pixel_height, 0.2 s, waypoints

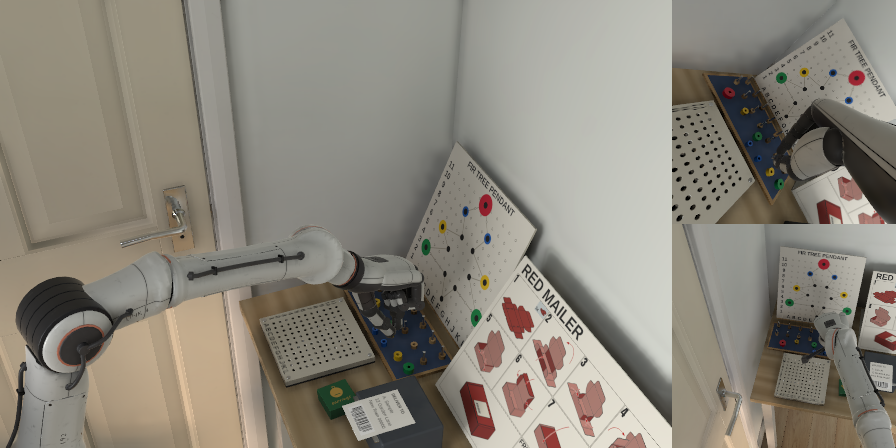R 85 1099 1113, 24 97 -11, 69 -9 72, 0, tips 21 54 176, 23 76 179, 9 63 93, -14 59 82, -31 59 75. Base. Camera 1169, -1 61 79, 100 2 0

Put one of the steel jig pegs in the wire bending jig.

R367323070500500500500t501507498i501493497m500500499r500501499l501500500 B500500500
